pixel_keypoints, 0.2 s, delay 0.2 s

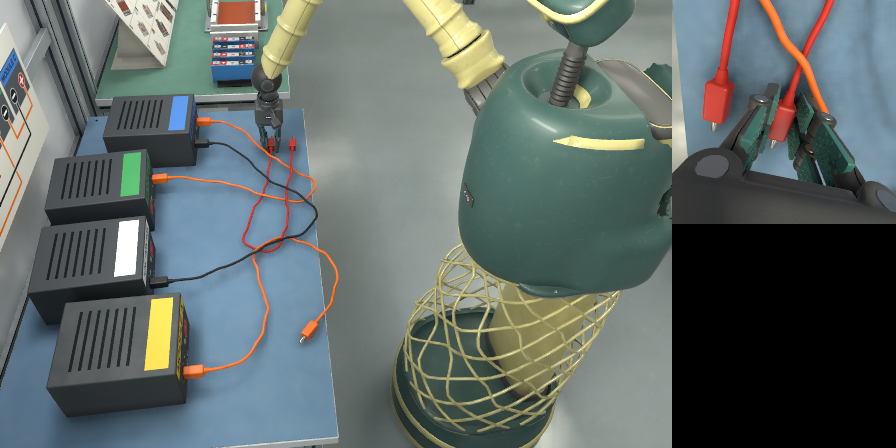R -199 -247 1768, -3 69 72, -100 2 -6, 20. Camera 1978, 2 -69 -72

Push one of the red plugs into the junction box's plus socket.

R432302507437352506431351507
